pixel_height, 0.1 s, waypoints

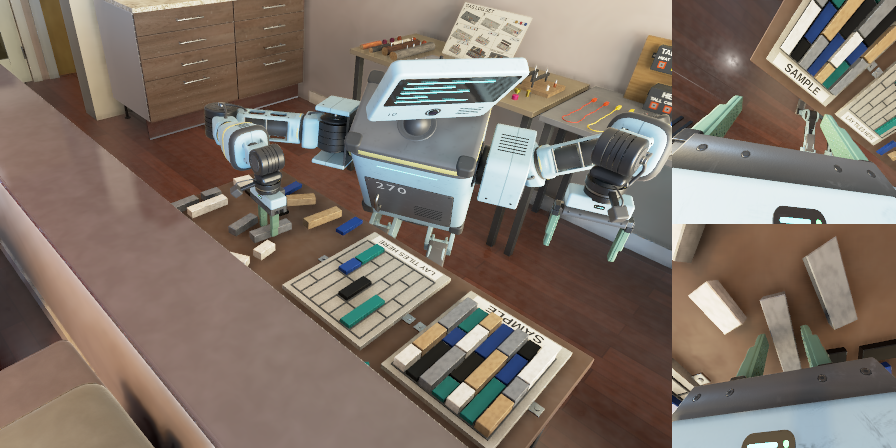R -140 814 1127, 0 100 0, -61 0 80, 46. L 517 582 787, 0 100 0, -93 0 36, 110. Base. Camera 842, 3 58 82, 100 -6 0

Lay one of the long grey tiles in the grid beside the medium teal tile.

R268225028500500500475 L578245260 B500500500
